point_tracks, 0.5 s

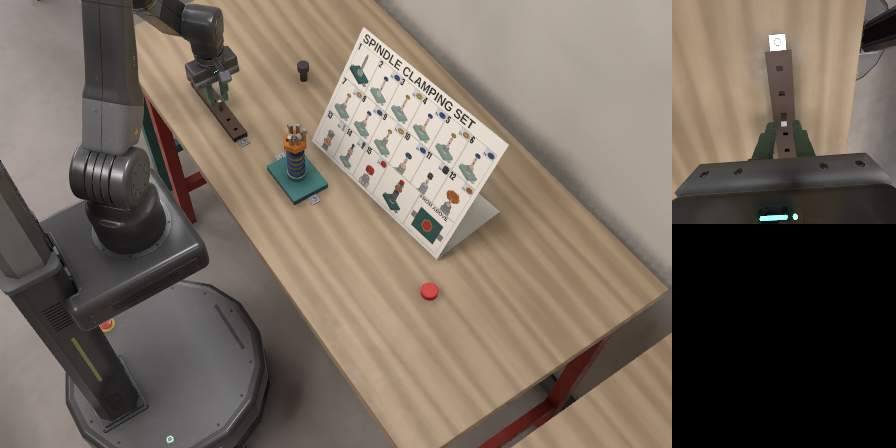R -278 -298 1811, 0 55 83, -83 46 -30, 24. Base. Camera 2249, 0 -55 -83
0: (209.7, 59.1, 1.711)
1: (225.0, 92.5, 1.818)
2: (208.4, 100.2, 1.804)
base: (0.000, 0.000, 0.000)

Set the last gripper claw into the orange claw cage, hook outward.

0: (209.5, 59.3, 1.712)
1: (220.4, 94.7, 1.815)
2: (212.8, 98.3, 1.809)
